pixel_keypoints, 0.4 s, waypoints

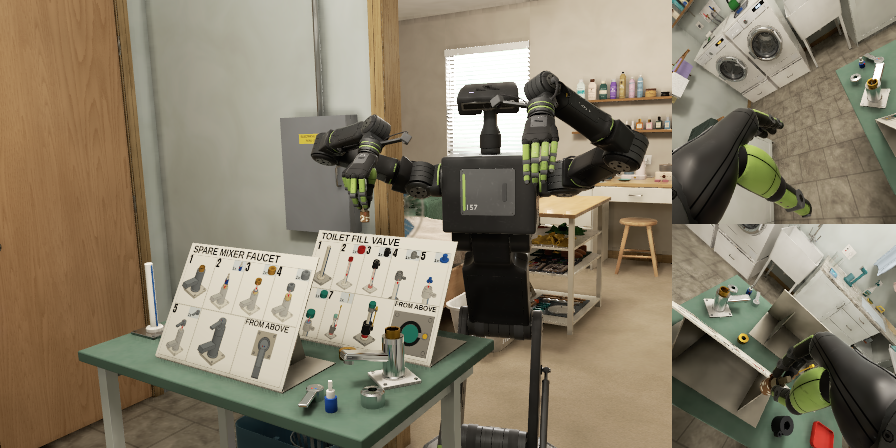R 77 -53 1709, 4 99 16, -53 16 -83, 8, tips 15 35 124, 24 58 125, 6 59 125, -10 42 56, -22 41 51. L 441 -107 1435, 5 98 17, 35 -17 92, 96, tips 15 12 123, 21 -106 124, 4 -106 125, -13 -107 122, -28 -104 102. Base. Camera 572, -5 -99 -16

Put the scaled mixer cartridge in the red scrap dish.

R475397537480461533475462540t501511497i499495498m500494498r500499501l500500500 L694347500695424500692432500 B500500500
